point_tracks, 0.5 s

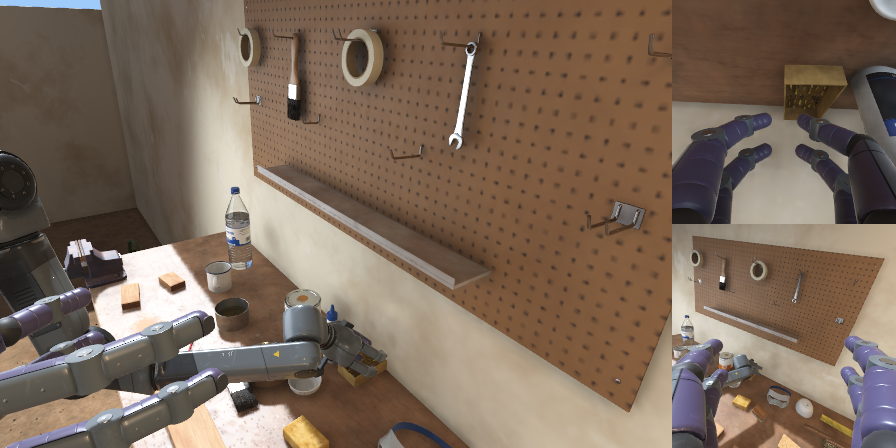R -166 92 345, 57 -26 78, 81 0 -59, 151, tips 22 -87 176, 22 87 176, -22 87 176, -22 -87 176. L 82 334 1097, 58 44 68, -60 -34 73, 31, tips 22 25 176, 22 -25 176, -22 -25 176, -22 25 176. Camera 834, 2 -91 -41
0: (-66.1, 433.1, 0.251)
1: (78.9, 322.5, 0.396)
2: (193.8, 357.3, 0.295)
3: (0.022, -0.087, 0.176)
4: (0.022, 0.087, 0.176)
5: (-0.022, 0.087, 0.176)
6: (-0.022, -0.087, 0.176)
10: (340.4, 342.4, 1.015)
11: (361.0, 348.6, 1.115)
12: (374.1, 359.8, 1.078)
13: (0.022, 0.025, 0.176)
14: (0.022, -0.025, 0.176)
15: (-0.022, -0.025, 0.176)
16: (-0.022, 0.025, 0.176)

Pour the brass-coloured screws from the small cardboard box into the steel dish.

0: (-65.9, 433.1, 0.252)
1: (79.0, 322.5, 0.396)
2: (194.0, 357.2, 0.295)
10: (346.4, 349.9, 1.039)
11: (368.3, 357.2, 1.133)
12: (376.7, 364.4, 1.109)
13: (0.022, 0.015, 0.176)
14: (0.022, -0.016, 0.176)
15: (-0.022, -0.016, 0.176)
16: (-0.022, 0.016, 0.176)
